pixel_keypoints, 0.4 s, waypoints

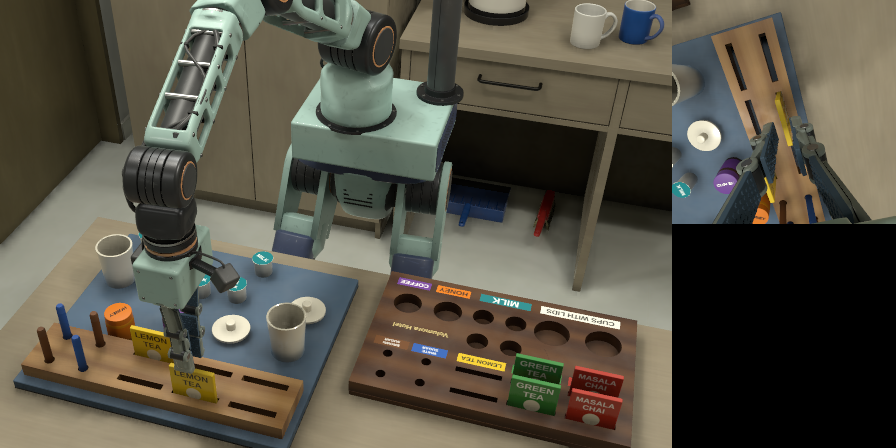R -196 169 1150, 1 79 61, -29 58 -76, 19. Base. Camera 965, 0 -79 -61

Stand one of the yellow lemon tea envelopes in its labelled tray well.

R346623522362703522349737519
